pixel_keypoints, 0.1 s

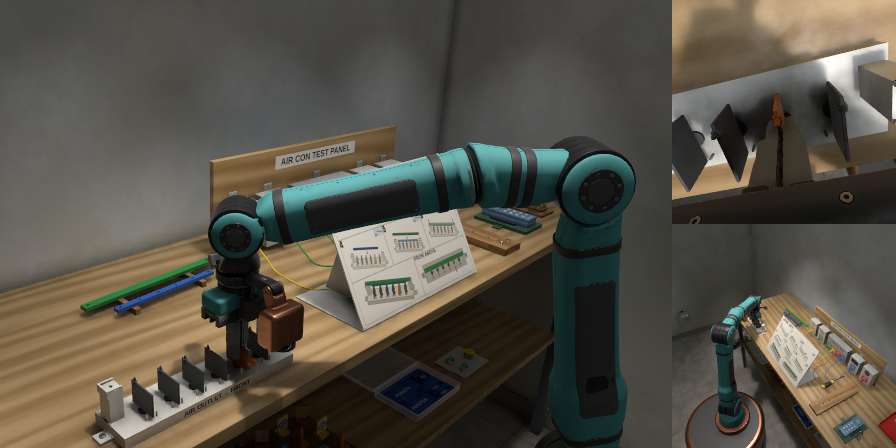R -167 213 1084, -6 93 36, 68 -23 70, 2. Base. Camera 649, 6 -93 -36

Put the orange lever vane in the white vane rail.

R401591500393693496409681505 B500500500
